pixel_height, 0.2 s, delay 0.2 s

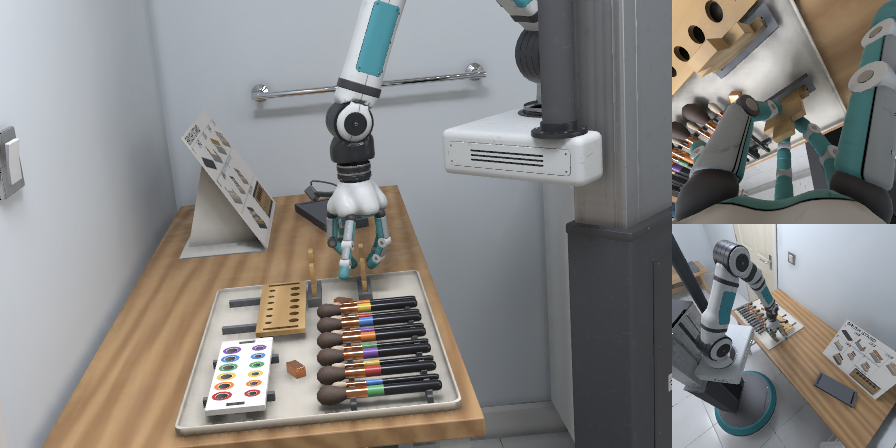R -1 504 1602, 0 100 0, 100 0 2, 20, tips 0 -17 147, 111 -36 131, 11 15 147, -11 15 147, -111 -36 131. Base. Camera 571, -3 26 97, 100 10 0

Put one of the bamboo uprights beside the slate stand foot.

R361259067500500500485t500508500i502499498m495494500r505494500l499499498
